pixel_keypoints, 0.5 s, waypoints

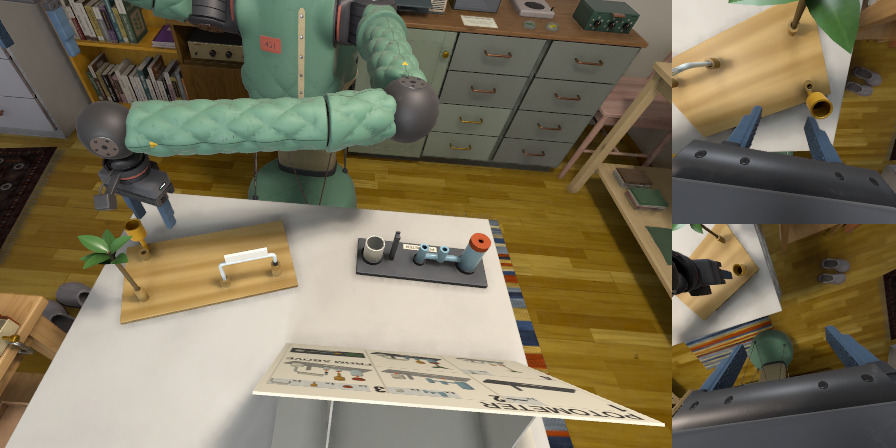R -506 -307 616, -6 63 77, -99 -14 4, 110. L -364 -15 729, -5 63 77, -95 -28 16, 60. Camera 713, 6 -63 -77

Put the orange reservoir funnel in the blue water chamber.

R156121500239236500167222500 L265421500274478500309495500
